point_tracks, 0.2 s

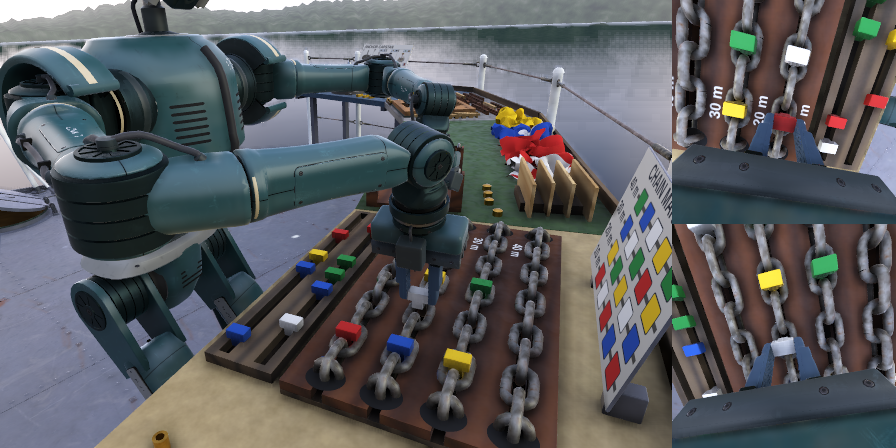R 114 92 609, 11 81 58, 91 16 -39, 29. L 166 -22 858, -6 97 24, -90 -16 40, 29. Base. Camera 399, -3 -91 -41
0: (417.8, 218.9, 0.540)
1: (401.0, 286.3, 0.619)
2: (435.8, 294.0, 0.600)
10: (428.0, 148.6, 0.829)
11: (408.7, 209.5, 0.868)
12: (433.4, 213.3, 0.849)
base: (0.000, 0.000, 0.000)

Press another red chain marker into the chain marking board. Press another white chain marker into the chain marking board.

0: (417.0, 228.3, 0.546)
1: (405.1, 294.9, 0.623)
2: (430.4, 300.6, 0.609)
10: (427.5, 155.4, 0.835)
11: (411.7, 216.1, 0.871)
12: (429.7, 219.0, 0.857)
